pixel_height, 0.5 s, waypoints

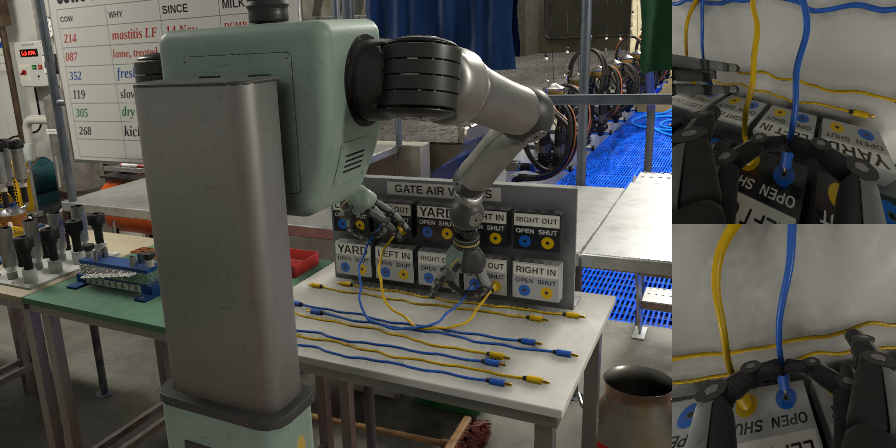R 274 628 1558, 3 96 29, -86 -12 49, 1, tips 0 -12 130, 23 76 146, 0 7 132, -23 76 146. L 72 506 1676, 40 91 8, -82 31 49, 0, tips 0 15 128, 23 -78 145, 0 -3 131, -23 -77 145. Base. Camera 668, -2 27 96, 100 6 0

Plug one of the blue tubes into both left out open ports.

R467292041500500500499t500513492i500502499m500480486r500502499 L379234164500500500499t500477483i500500500m500534466r500500500
